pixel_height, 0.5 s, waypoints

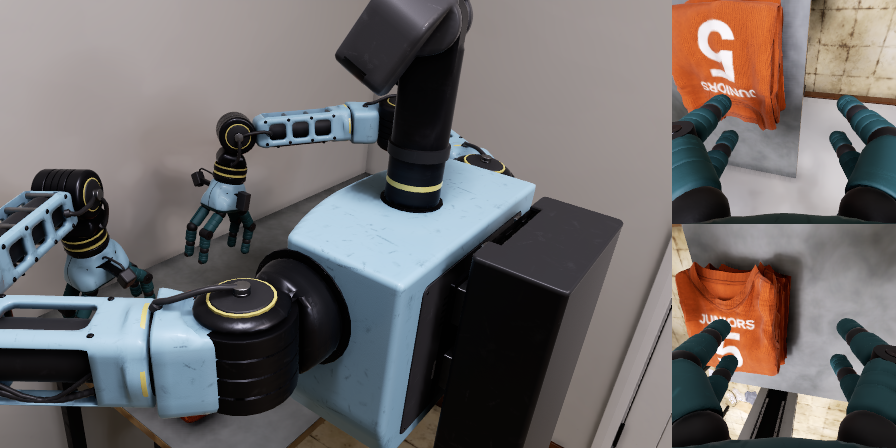R -180 550 952, -13 98 -16, 59 21 78, 90, tips 19 -53 132, 19 53 131, -19 53 132, -19 -53 131. L -299 550 733, 12 98 17, -59 21 -78, 89, tips 19 53 131, 19 -53 131, -19 -52 131, -19 53 131. Base. Camera 747, 3 45 89, 100 -8 0

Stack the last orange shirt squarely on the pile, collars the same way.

R218237221498500501518t500491500i500509500m500509500r500491500 L124307220502500499519t500510500i500490500m500489500r500509500 B500500500
